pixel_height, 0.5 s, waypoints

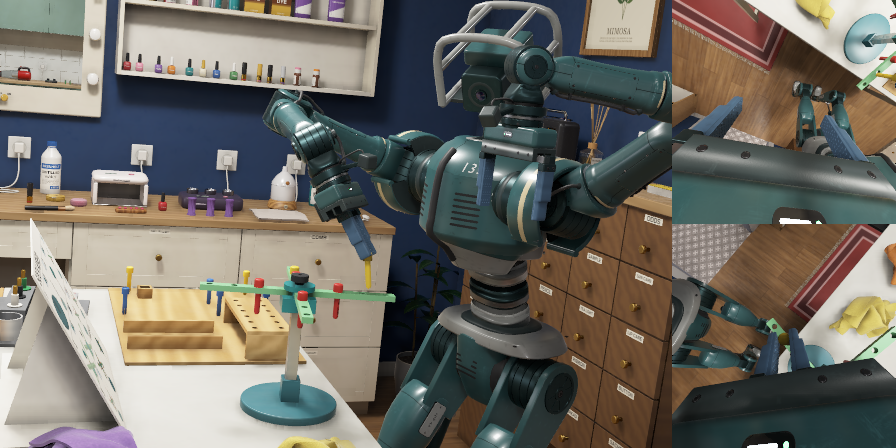R 83 311 1520, 52 82 -24, -37 -3 -93, 15. L 284 185 1352, 0 100 0, -54 0 84, 110. Base. Camera 603, 2 17 98, 100 -10 0

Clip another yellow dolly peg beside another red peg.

R365254285500500500485 L509204418
